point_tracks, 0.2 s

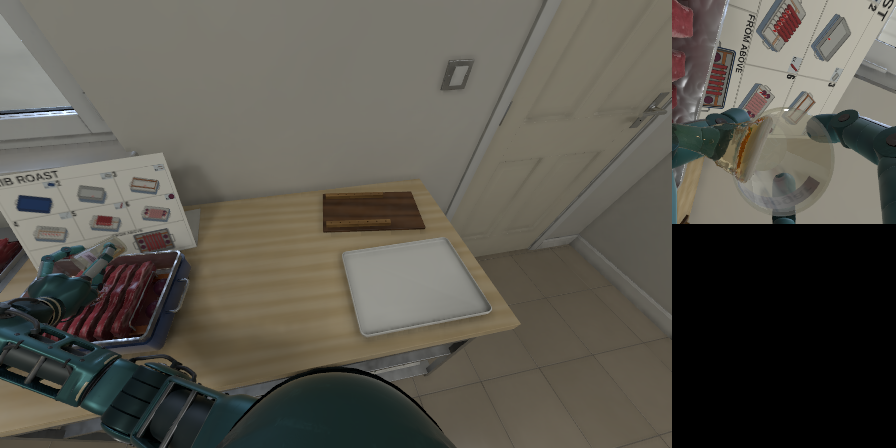R -573 72 574, -20 -62 76, 13 -78 -61, 51, tips 0 -36 152, 24 14 150, -33 19 152. Base. Head 0 47. Camera 639, 0 -68 -73
0: (59.8, 296.7, 0.483)
1: (100.1, 263.6, 0.596)
2: (85.8, 242.6, 0.552)
3: (0.000, -0.036, 0.152)
4: (0.024, 0.014, 0.150)
5: (-0.033, 0.019, 0.152)
base: (0.000, 0.000, 0.000)
head: (-0.001, 0.821)

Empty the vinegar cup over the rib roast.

0: (56.3, 299.0, 0.480)
1: (95.3, 259.1, 0.582)
2: (78.9, 244.0, 0.543)
3: (0.000, -0.022, 0.148)
4: (0.014, 0.008, 0.146)
5: (-0.015, 0.009, 0.146)
